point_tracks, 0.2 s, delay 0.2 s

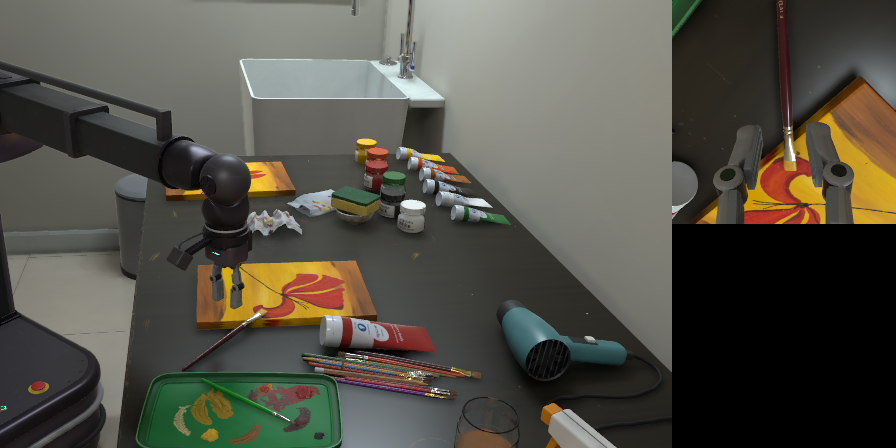R -170 113 1132, -5 91 41, -81 -28 52, 26. Camera 666, 5 -91 -41
0: (225.2, 225.7, 1.084)
1: (236.9, 300.7, 1.120)
2: (215.4, 291.1, 1.144)

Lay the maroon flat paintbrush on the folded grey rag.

0: (225.7, 253.4, 1.103)
1: (237.2, 326.3, 1.140)
2: (216.0, 316.3, 1.163)
